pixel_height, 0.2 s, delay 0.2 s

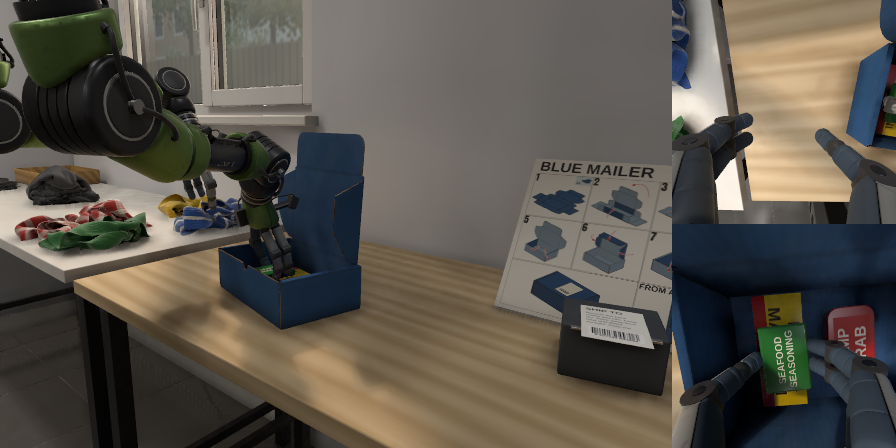R -124 281 908, 20 97 12, 58 -2 -81, 46, tips 0 -31 145, 12 33 147, -12 33 146. L -292 163 1042, 9 96 25, 61 15 -78, 68, tips 0 43 146, 12 -42 147, -12 -42 147. Base. Camera 330, 0 21 98, 100 -1 0

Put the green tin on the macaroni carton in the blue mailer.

R272266048500500500487t500500500i500501500m500501500 L203196167500500500501t500500500i500499500m500499500
